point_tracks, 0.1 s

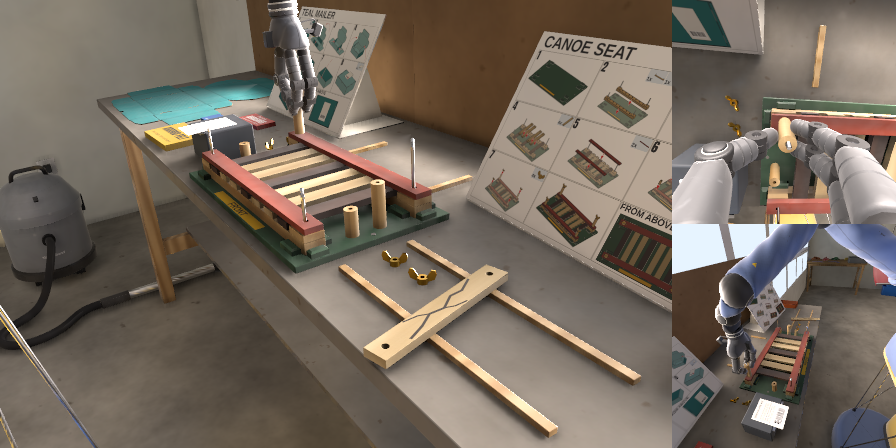R -87 -260 1256, 11 92 38, 50 28 -82, 13, tips 0 -19 176, 15 17 178, -15 17 178. Base. Camera 1244, -8 -90 -43
0: (286.8, 44.1, 1.210)
1: (291.2, 101.1, 1.270)
2: (298.1, 102.8, 1.242)
3: (0.000, -0.019, 0.176)
4: (0.015, 0.017, 0.178)
5: (-0.015, 0.017, 0.178)
base: (0.000, 0.000, 0.000)

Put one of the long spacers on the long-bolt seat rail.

0: (286.8, 43.4, 1.210)
1: (288.7, 99.8, 1.279)
2: (300.6, 102.8, 1.232)
3: (0.000, -0.032, 0.176)
4: (0.015, 0.031, 0.178)
5: (-0.015, 0.031, 0.178)
